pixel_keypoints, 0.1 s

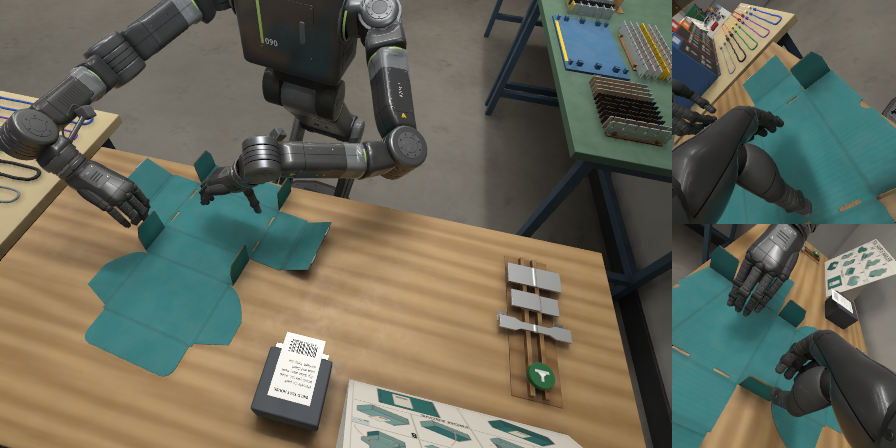R -436 -33 783, -1 52 85, 93 31 -18, 18, tips 15 30 124, 21 64 125, 4 63 125, -12 63 122, -28 65 109. L -240 -54 855, -5 57 82, 93 33 -17, 96, tips 15 12 123, 21 -106 124, 4 -106 125, -13 -107 122, -27 -101 104. Base. Camera 762, 5 -57 -82

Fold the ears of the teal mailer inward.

R275434511297481509308488511t501509498i500495499m500497499r500500500l500500500 L387422531417484527376461527t500500500i500500500m500500500r500500500l499497498 B500500500
